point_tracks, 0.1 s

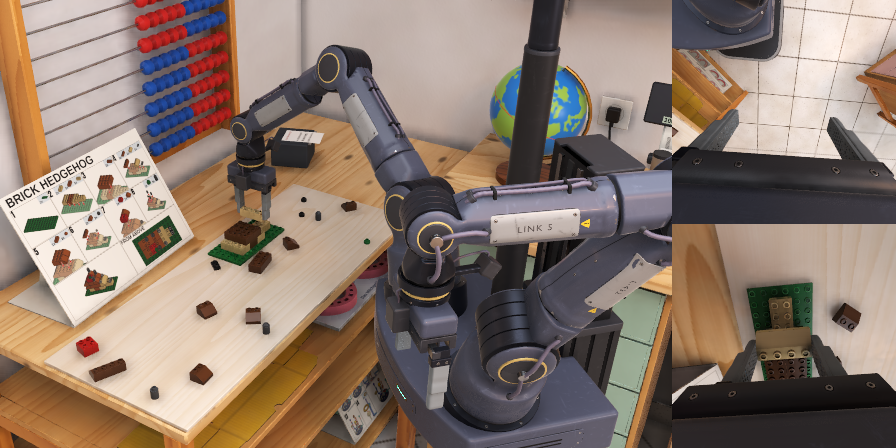R -202 -32 1926, -1 87 50, 87 25 -42, 63. L 109 191 1040, -1 87 50, 26 48 -84, 110. Base. Camera 1021, 1 -87 -50
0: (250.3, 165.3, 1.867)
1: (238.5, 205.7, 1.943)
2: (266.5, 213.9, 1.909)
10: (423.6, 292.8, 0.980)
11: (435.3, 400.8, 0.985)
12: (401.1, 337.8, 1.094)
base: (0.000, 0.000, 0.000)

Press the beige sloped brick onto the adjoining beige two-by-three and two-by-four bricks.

0: (250.5, 166.5, 1.868)
1: (240.2, 207.1, 1.944)
2: (264.9, 214.5, 1.913)
10: (423.7, 293.0, 0.980)
11: (435.3, 401.0, 0.985)
12: (401.1, 337.9, 1.094)
